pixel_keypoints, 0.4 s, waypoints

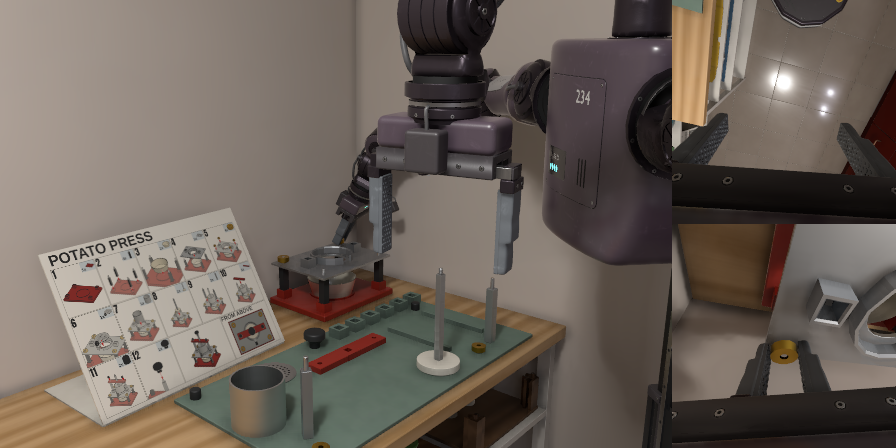R 11 34 1769, -39 83 41, -41 24 -88, 27. L 96 22 650, 1 97 26, 84 13 -53, 110. Base. Camera 615, -1 -97 -26

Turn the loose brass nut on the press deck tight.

R512464484509518491496521506 L606340500670552500541520500 B500500500
